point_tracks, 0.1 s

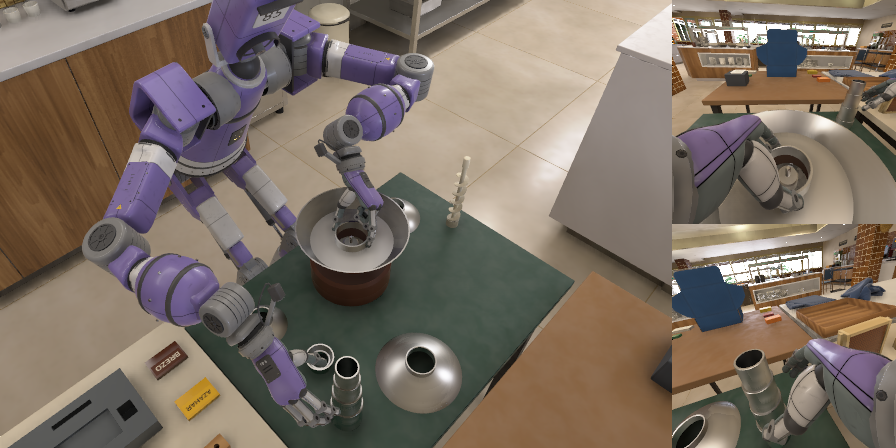R -18 284 868, 66 39 64, 21 72 -66, 77, tips 15 1 124, 21 93 125, 4 93 125, -12 93 122. L 35 21 1105, -30 90 31, -83 -41 38, 46, tips 15 -7 125, 13 -91 126, 6 -45 63, -10 -43 55. Base. Camera 977, -1 -67 -74
0: (273.9, 371.7, 0.792)
1: (319.7, 360.4, 0.900)
2: (330.5, 412.7, 0.836)
3: (0.015, 0.001, 0.124)
4: (0.021, 0.093, 0.125)
5: (0.004, 0.093, 0.125)
6: (-0.012, 0.093, 0.122)
10: (368.3, 182.2, 1.069)
11: (338.5, 226.2, 1.118)
12: (363.4, 238.5, 1.093)
13: (0.015, -0.007, 0.125)
14: (0.013, -0.091, 0.126)
15: (0.006, -0.045, 0.063)
16: (-0.010, -0.043, 0.055)
base: (0.000, 0.000, 0.000)

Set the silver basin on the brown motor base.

0: (273.8, 371.6, 0.792)
1: (319.6, 360.3, 0.901)
2: (330.4, 412.7, 0.836)
3: (0.015, 0.000, 0.124)
10: (368.4, 185.5, 1.076)
11: (341.4, 230.5, 1.122)
12: (360.5, 239.9, 1.102)
13: (0.019, -0.051, 0.115)
14: (0.019, -0.045, 0.118)
16: (-0.010, -0.043, 0.056)
